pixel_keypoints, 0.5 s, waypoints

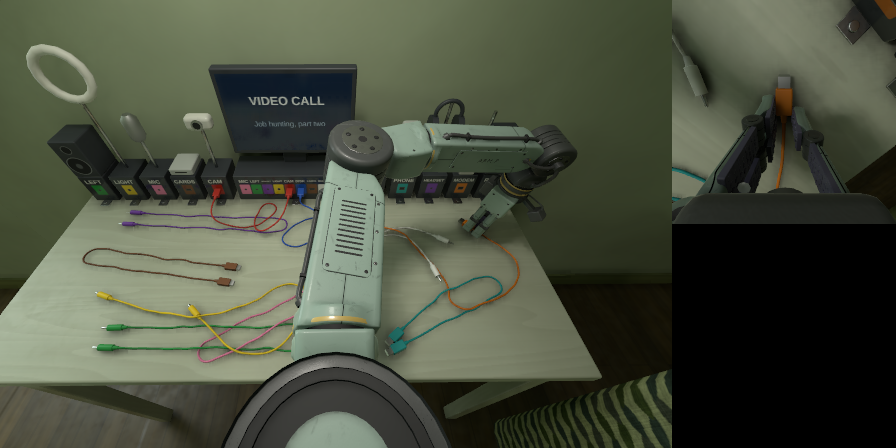R 354 4 721, -11 55 83, 73 -52 44, 16. Base. Head 0 50. Camera 573, 0 -65 -76

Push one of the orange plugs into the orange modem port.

R675430443640481459649476449 B499500500
